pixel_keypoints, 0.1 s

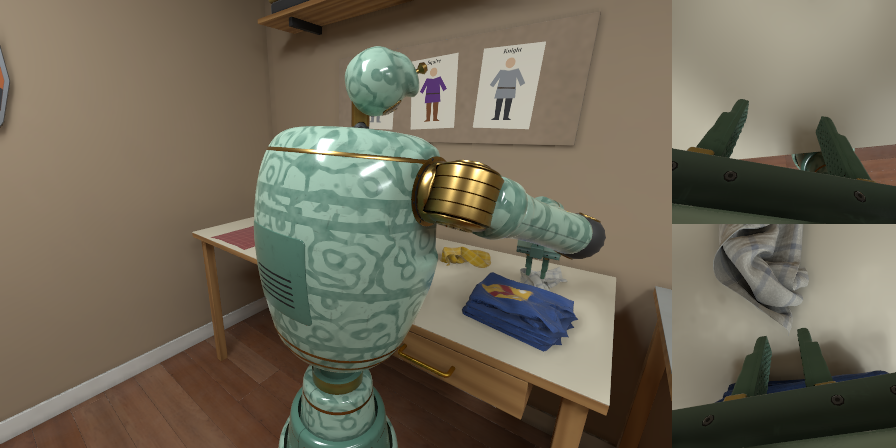R 624 152 1000, 14 89 42, 75 18 -63, 28. L 179 -37 1117, 7 94 34, 49 27 -83, 70. Base. Camera 1320, -1 -96 -29

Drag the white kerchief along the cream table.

R702521499690569497704574503 L549432500558487500542478500 B500500500
